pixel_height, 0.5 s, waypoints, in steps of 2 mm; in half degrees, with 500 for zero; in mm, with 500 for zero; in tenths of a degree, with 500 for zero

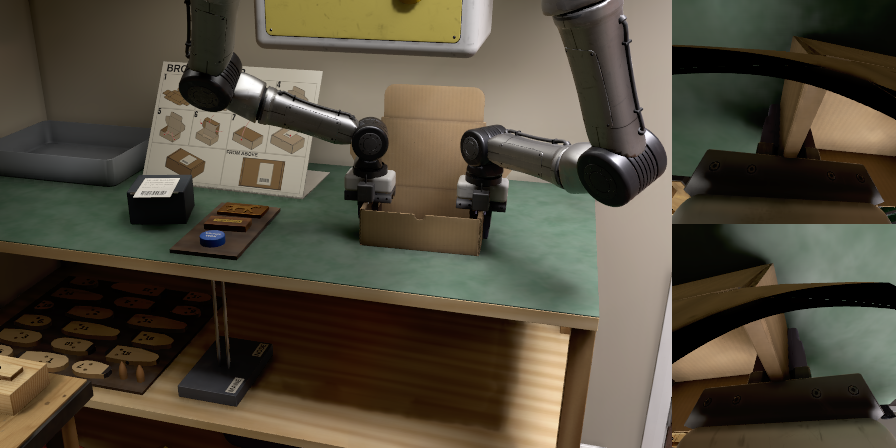R 280 602 1403, 0 100 1, 97 0 -25, 13. L 65 602 1454, 1 100 0, 97 0 -25, 14. Base. Camera 1468, 0 39 92, 100 1 0

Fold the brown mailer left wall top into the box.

R480231431499500500513 L368222431500500501513 B500500500
